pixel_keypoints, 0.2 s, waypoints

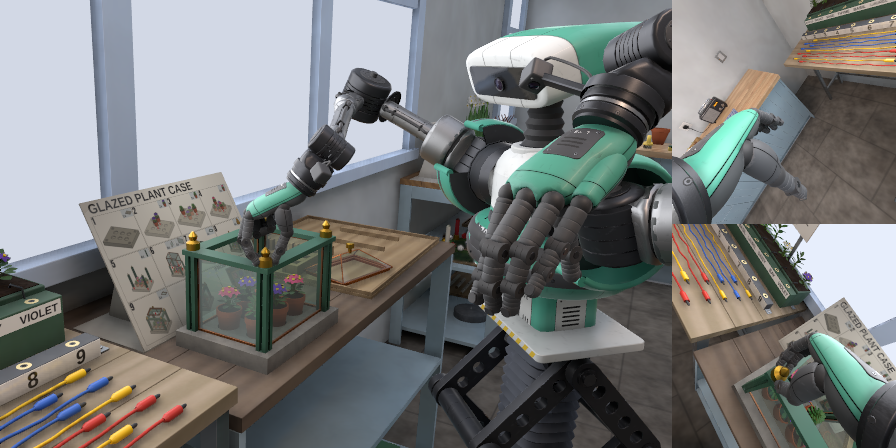R -122 58 1065, -6 96 26, -100 -4 -6, 15, tips 12 32 124, 23 63 124, 5 61 124, -10 43 56, -22 42 51. L 167 48 525, -4 97 26, 82 -12 57, 96, tips 15 12 123, 21 -106 124, 4 -106 125, -13 -107 122, -28 -104 102. Base. Camera 550, 5 -96 -26

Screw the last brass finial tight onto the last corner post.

R430447498434548497423547499t515532485i498485494m500487494r500499500l500500500 L712375498733568498647603498 B500500500
